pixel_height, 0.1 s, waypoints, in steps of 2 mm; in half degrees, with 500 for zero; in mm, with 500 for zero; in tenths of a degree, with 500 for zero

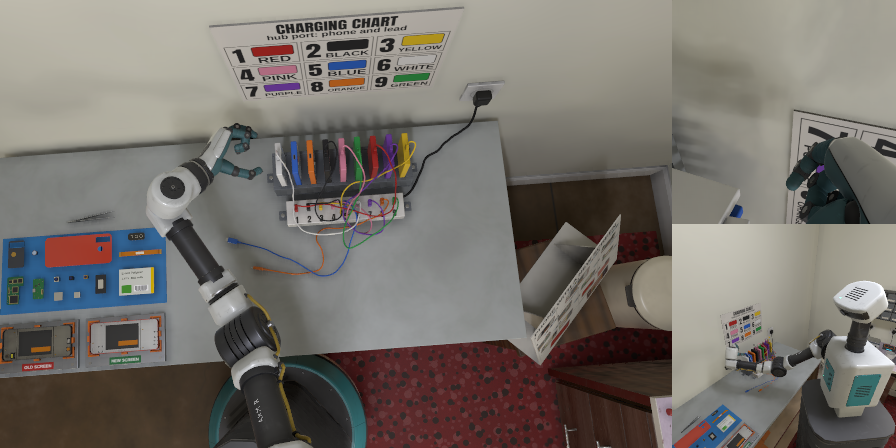R -181 1047 335, 81 57 10, -13 0 99, 43, tips 15 6 121, 15 85 118, 6 44 74, -10 40 66, -22 39 60. Base. Camera 2091, -1 99 17, 100 1 0

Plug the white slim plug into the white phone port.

R256151521500499501473t502519485i502481489m500500500r500501499l501500500 B500500500
